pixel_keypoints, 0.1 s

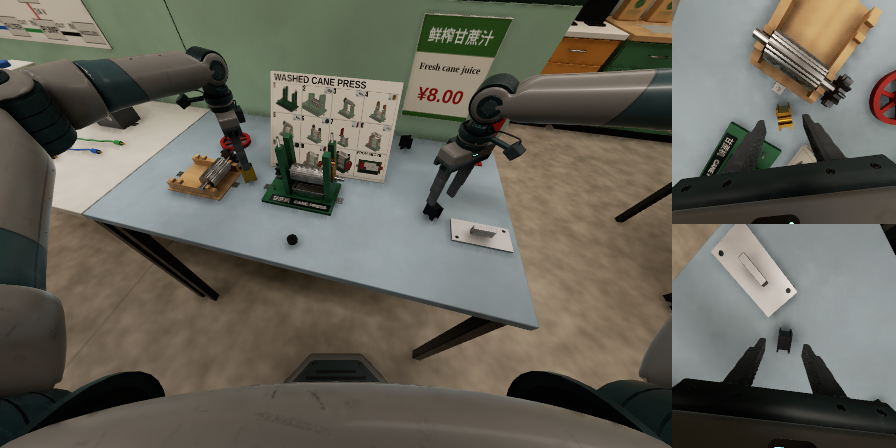R 296 -78 627, 0 60 80, -89 36 -27, 63. L -303 -209 729, 0 61 79, -46 -71 54, 64. Base. Head 0 52. Camera 1379, 0 -61 -80

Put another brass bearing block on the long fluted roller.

R623404500 L397363534407402529413423531 B500500500
